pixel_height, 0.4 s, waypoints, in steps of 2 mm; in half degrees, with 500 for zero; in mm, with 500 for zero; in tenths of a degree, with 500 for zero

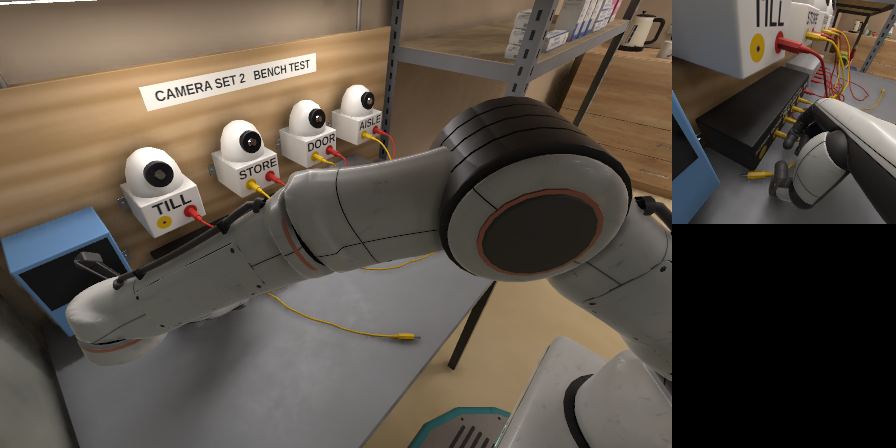R -265 523 413, -33 89 31, 60 -5 80, 12, tips 25 43 155, 25 90 156, 9 62 105, -14 57 94, -30 56 84. Base. Camera 1344, 0 63 78, 100 0 0

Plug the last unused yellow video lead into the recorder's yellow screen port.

R183304409495511501499t500499501i500500500m500500500l500500500 B500500500
